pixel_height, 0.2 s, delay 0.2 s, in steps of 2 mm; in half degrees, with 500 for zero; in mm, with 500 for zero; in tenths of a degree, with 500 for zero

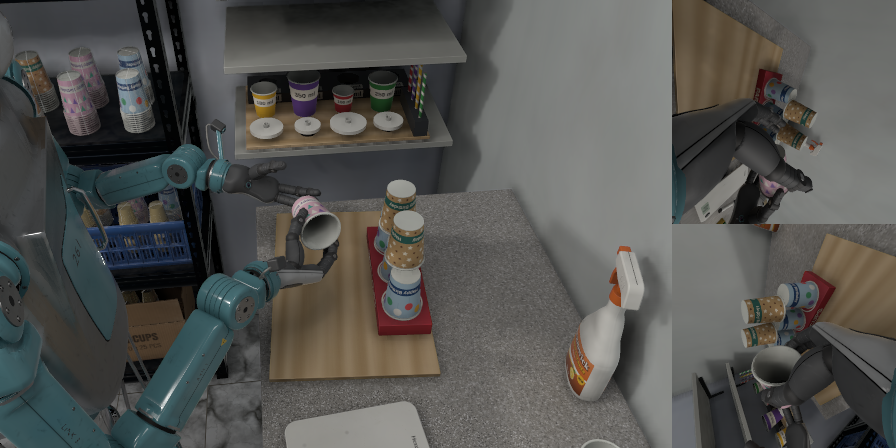R -28 686 755, 25 -28 93, 62 78 6, 57, tips 15 11 125, 21 83 126, 4 82 126. L -66 669 863, 79 -43 -43, -55 -81 -19, 88, tips 15 5 125, 21 -98 126, 4 -98 126. Base. Camera 1812, 0 67 74, 100 -1 0

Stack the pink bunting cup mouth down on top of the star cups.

R318228568520504512485t500504500i500499500m500498499 L301192568500500501501t500500500i500501500m500500500
